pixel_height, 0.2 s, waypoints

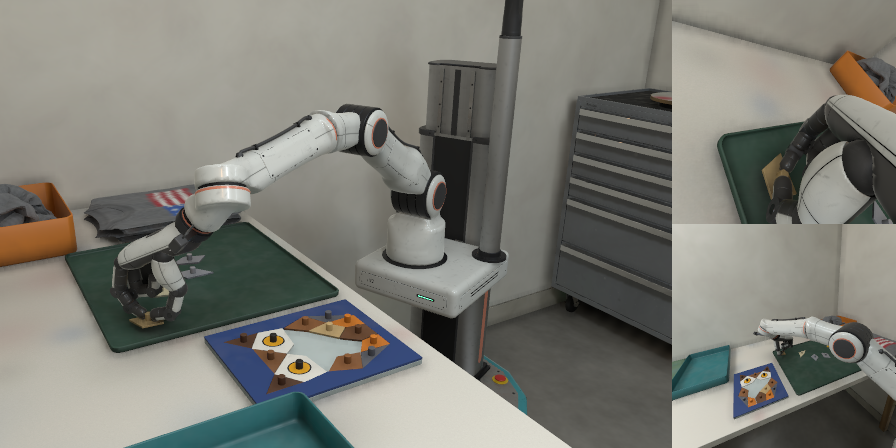R -324 558 1018, -5 100 2, -95 -5 31, 0, tips 24 52 154, 26 80 157, 9 62 92, -14 58 82, -31 59 74. Base. Camera 575, 0 35 94, 100 -1 0

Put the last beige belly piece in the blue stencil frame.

R167306050500487500500t501504499i500498498m500500500r499501499l501500501 B500500500
